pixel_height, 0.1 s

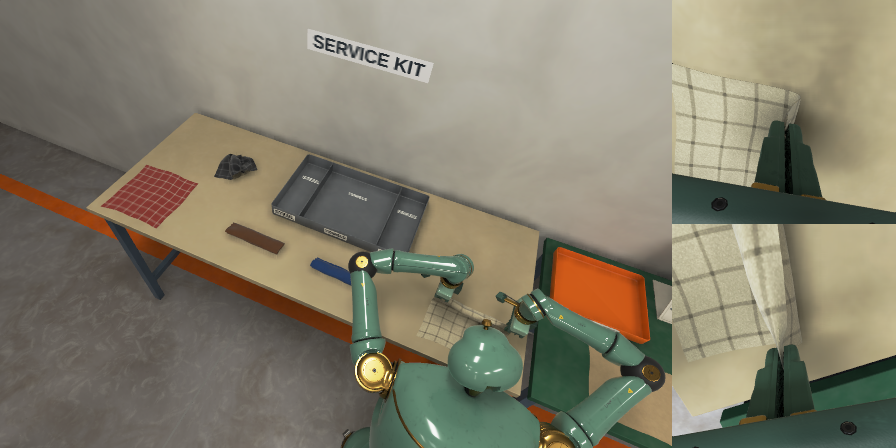R 660 1188 529, 4 99 9, 44 -10 89, 3. L 443 1180 642, 3 99 10, 44 -11 89, 2. Base. Camera 1287, 5 78 62, 100 -7 0

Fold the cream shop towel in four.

R506333096501500500502 L437300104502500499498 B500500500
